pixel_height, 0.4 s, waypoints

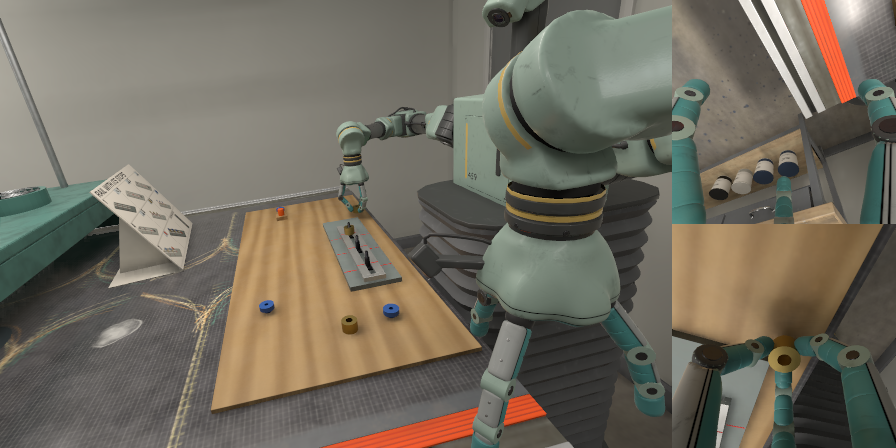R 27 391 1140, 0 100 0, 100 0 -1, 23, tips 0 -19 146, 17 10 146, -17 9 146. L 143 260 238, 0 100 0, -19 0 98, 142, tips 0 82 147, 71 -41 147, -71 -41 147. Base. Camera 436, -4 36 93, 99 12 0

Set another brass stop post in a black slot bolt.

R355206079500500500485t500514493i481489489m519490489 L531382176500500500500 B500500500
